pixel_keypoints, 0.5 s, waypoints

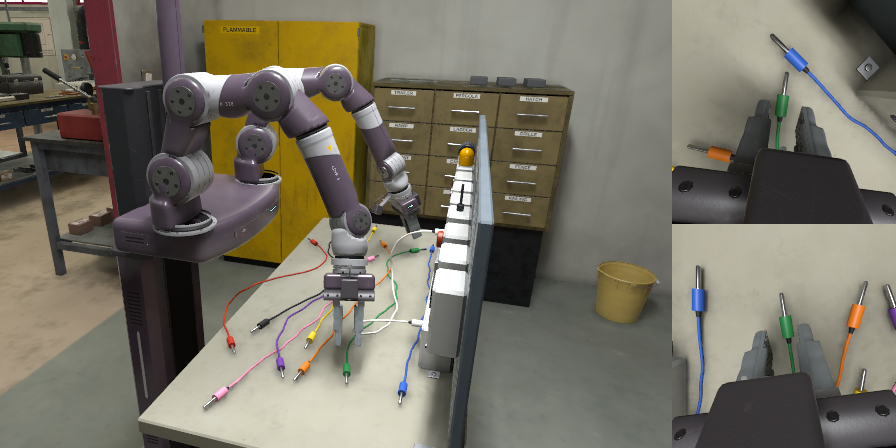R 23 217 921, -2 100 -6, -100 -2 1, 27. L 232 23 1456, 36 82 44, 32 34 -89, 27. Base. Camera 591, 2 -94 -35

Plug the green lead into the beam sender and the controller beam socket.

R511612517522707517498706517 L563486512579540513572531512 B500500500
